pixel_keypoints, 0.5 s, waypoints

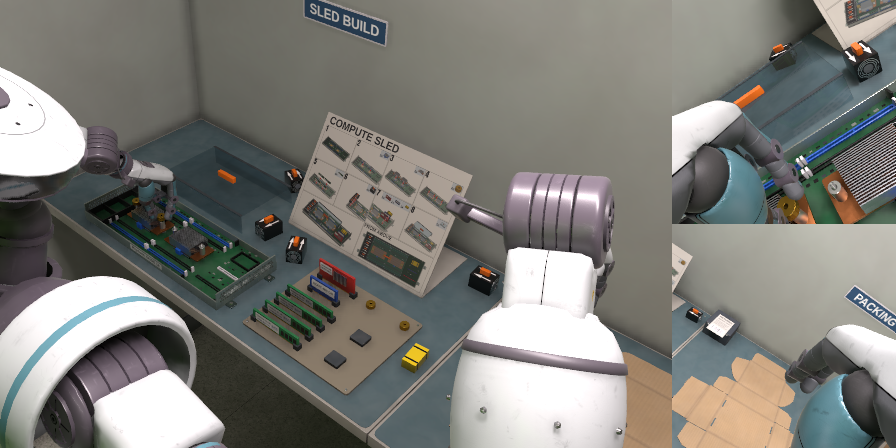R 251 113 856, -2 80 60, 67 -44 60, 119, tips 21 -14 152, 30 130 154, 6 130 155. L -432 -28 1792, -2 79 61, -66 44 -60, 0, tips 9 -46 153, 36 -70 155, 9 -55 87. Base. Camera 1133, 2 -80 -60

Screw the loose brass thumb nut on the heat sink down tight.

R734522501t500500500i500500500 L318421501320485499329478502t505509500i496491500m500500500 B500500500
